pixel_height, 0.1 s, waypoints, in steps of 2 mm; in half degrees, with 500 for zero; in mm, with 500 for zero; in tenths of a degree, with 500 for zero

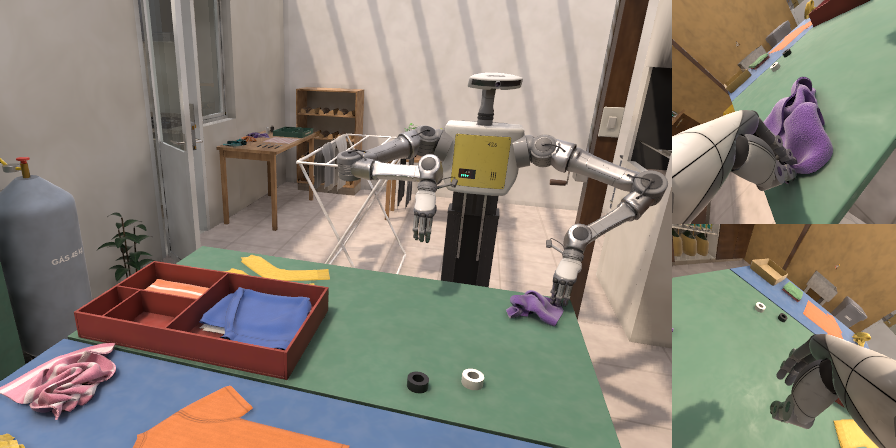R 314 572 1480, 1 100 5, -30 5 -95, 32, tips 15 26 134, 25 75 135, 6 75 136, -12 75 131. L 759 773 1409, -3 100 -4, 55 5 84, 0, tips 17 -39 135, 26 -53 135, 6 -54 136, -12 -51 132. Base. Camera 1595, 1 34 94, 100 -2 0

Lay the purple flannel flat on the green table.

R425234512500500500499t500500500i500499500 L555298414500501500500t505463483i493518491m499511494r500500500 B500500500
